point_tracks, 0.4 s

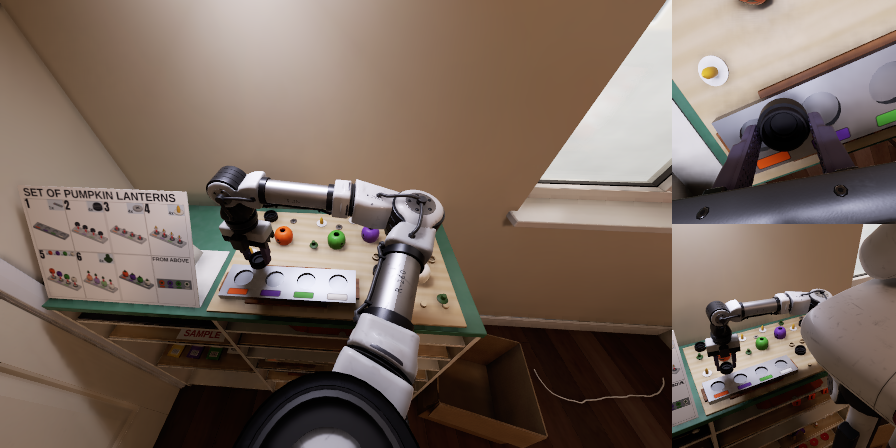R -209 88 605, 1 72 69, 97 16 -19, 47. Base. Camera 1448, 0 -73 -68
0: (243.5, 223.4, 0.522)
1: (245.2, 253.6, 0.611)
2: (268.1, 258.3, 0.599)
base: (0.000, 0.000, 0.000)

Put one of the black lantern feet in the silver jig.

0: (222.4, 236.6, 0.524)
1: (228.6, 265.2, 0.612)
2: (247.9, 269.5, 0.601)
